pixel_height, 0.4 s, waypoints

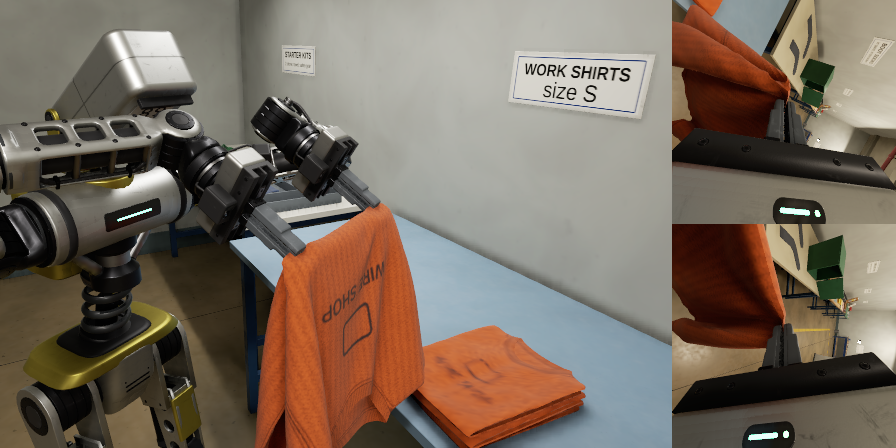R -48 227 536, 74 53 -41, 47 -85 -25, 2. L 56 228 723, 74 53 -41, 47 -85 -25, 3. Base. Camera 724, 1 34 94, 100 -2 0

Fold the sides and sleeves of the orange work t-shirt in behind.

R291247497500500500498 L368202496500500500497 B500500626
